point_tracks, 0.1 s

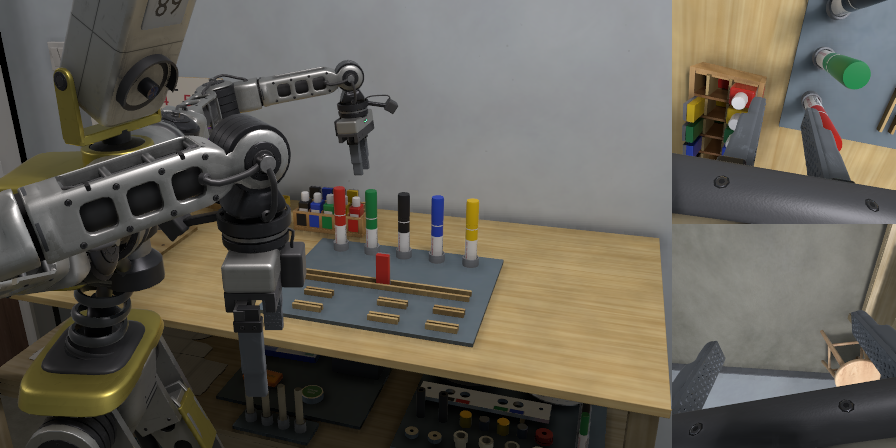R -72 127 734, 4 92 38, 6 -39 92, 110. L 58 -130 1639, 14 92 36, -36 39 -85, 32. Base. Camera 1524, -4 -92 -38
0: (255.3, 240.1, 0.688)
1: (254.4, 385.5, 0.674)
2: (273.1, 315.5, 0.794)
10: (353.3, 114.4, 1.596)
11: (356.5, 169.6, 1.617)
12: (364.1, 162.3, 1.661)
base: (0.000, 0.000, 0.000)

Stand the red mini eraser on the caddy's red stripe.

0: (255.1, 240.0, 0.688)
1: (254.3, 385.4, 0.674)
2: (273.0, 315.4, 0.794)
10: (356.0, 121.7, 1.547)
11: (361.0, 178.5, 1.565)
12: (368.7, 170.8, 1.610)
